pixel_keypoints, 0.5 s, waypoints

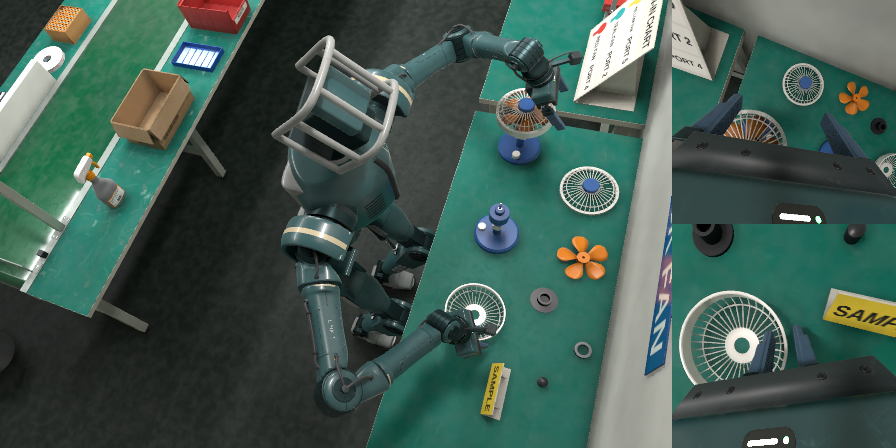R 376 297 1392, 63 30 72, 11 88 -46, 26. L 574 -299 1372, 65 44 62, -23 89 -39, 110. Base. Camera 1463, -20 -44 -88

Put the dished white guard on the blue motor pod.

R622659500642663496644675504 L703281500
